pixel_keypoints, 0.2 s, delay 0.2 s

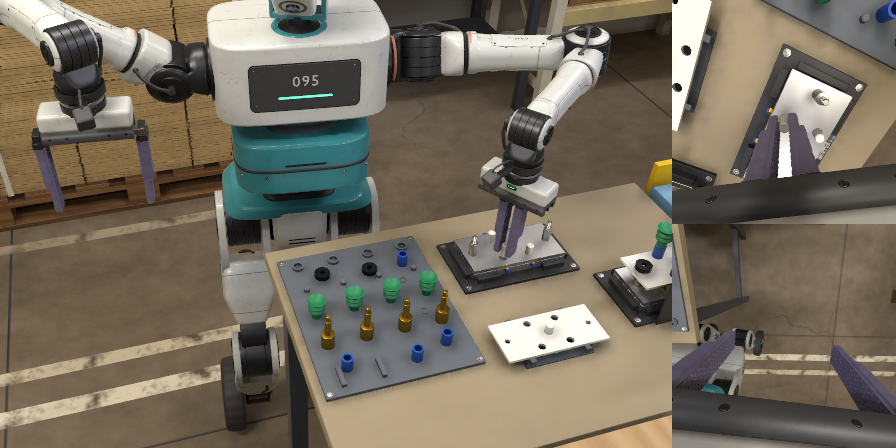R -362 -41 1198, -1 77 64, -99 10 -14, 128. L 316 42 1427, -1 77 64, -76 -42 49, 12. Base. Camera 991, 1 -77 -64

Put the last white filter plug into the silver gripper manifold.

R255363500 L677457501663530499672537503 B500500500
